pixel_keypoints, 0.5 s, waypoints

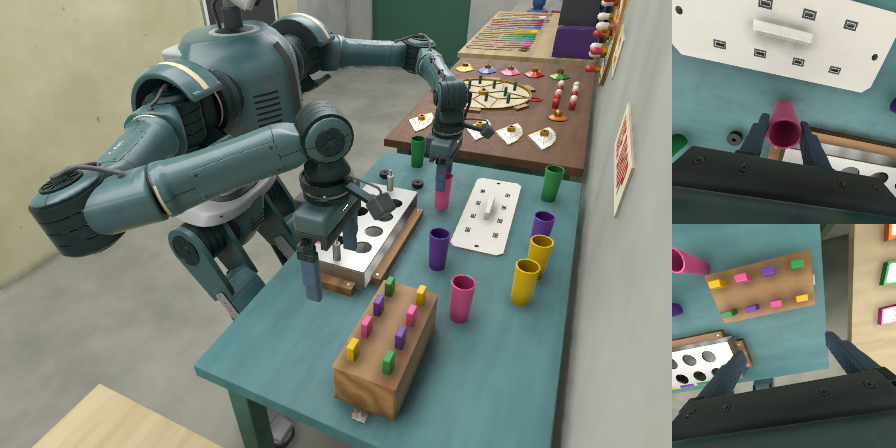R -4 61 662, 5 82 57, -43 53 -73, 110. L 258 -103 1089, 6 82 57, -45 53 -72, 41. Base. Camera 627, -5 -82 -57

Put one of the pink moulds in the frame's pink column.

R491455500 L568362376562449384570431383 B500500500
